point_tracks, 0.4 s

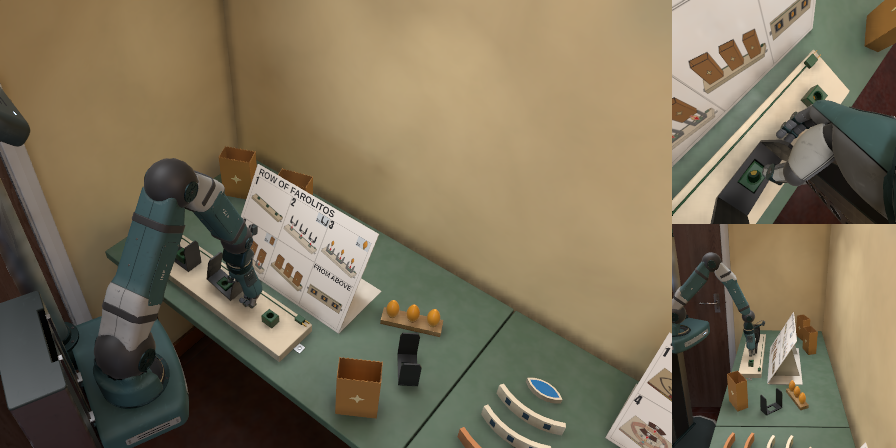R -260 176 1772, -48 29 83, 60 79 7, 45, tips 16 14 124, 23 74 126, 6 74 126. Base. Camera 1451, 2 -71 -70
0: (255.1, 278.9, 1.673)
1: (230.4, 279.3, 1.770)
2: (245.3, 298.3, 1.775)
3: (0.016, 0.014, 0.124)
4: (0.023, 0.074, 0.126)
5: (0.006, 0.074, 0.126)
base: (0.000, 0.000, 0.000)

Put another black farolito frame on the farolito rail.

0: (253.7, 276.7, 1.670)
1: (229.6, 277.9, 1.767)
2: (243.5, 295.6, 1.772)
3: (0.016, 0.019, 0.125)
